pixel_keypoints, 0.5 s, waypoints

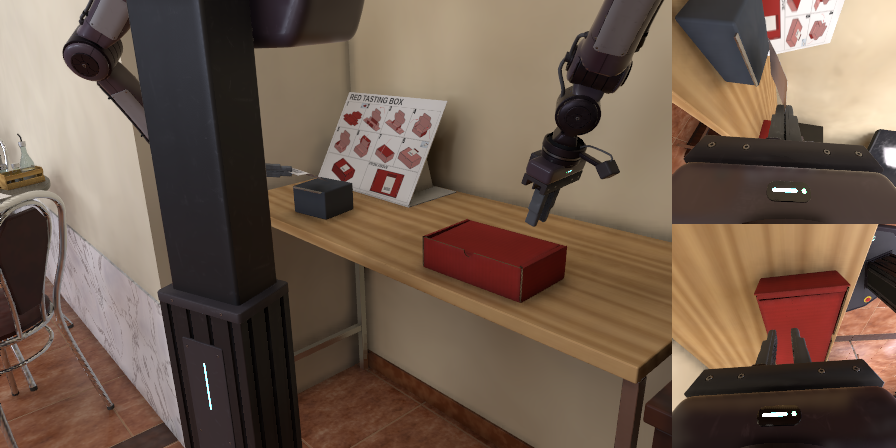R 367 -14 1039, -11 82 57, -78 28 -56, 20. L -121 -131 1412, 99 4 14, 8 -95 -31, 0. Base. Camera 481, -6 -94 -33

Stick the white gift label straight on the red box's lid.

R721400499705482499693491499 L453424401507423398506436398 B500500500
